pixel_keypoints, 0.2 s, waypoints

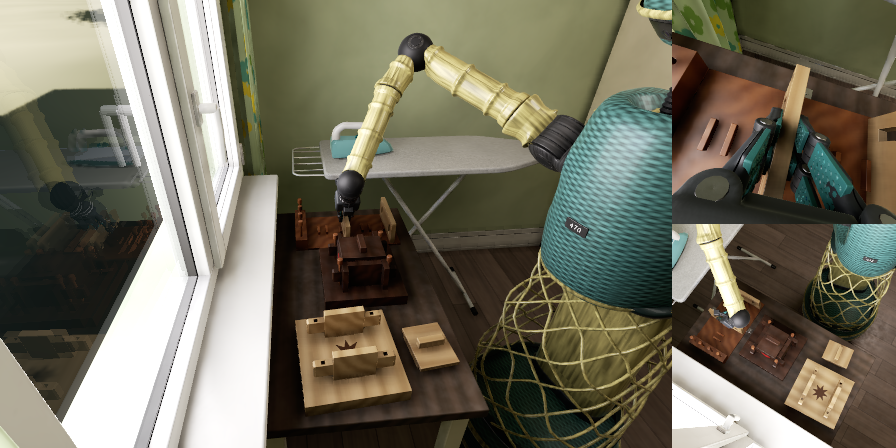R 31 -37 1412, -7 38 92, 99 -5 9, 16. Camera 1557, 1 -83 -55

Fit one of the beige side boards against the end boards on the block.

R510462499505483500510483499
